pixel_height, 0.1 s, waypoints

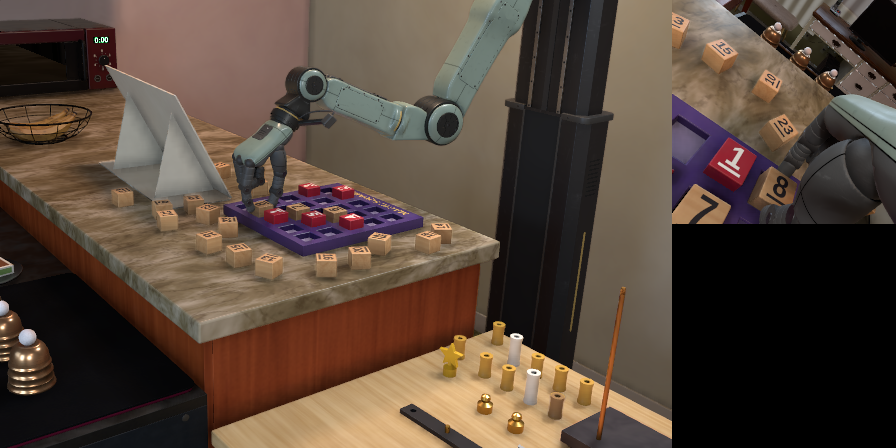R -135 536 1636, 1 100 0, -79 1 -61, 18, tips 19 30 149, 20 82 151, 8 53 78, -13 51 69. Base. Camera 585, 1 33 94, 100 -4 0

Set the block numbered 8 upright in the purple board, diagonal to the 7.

R260200050499499501502t500498500i500501500m500499500r500500500 B500500500
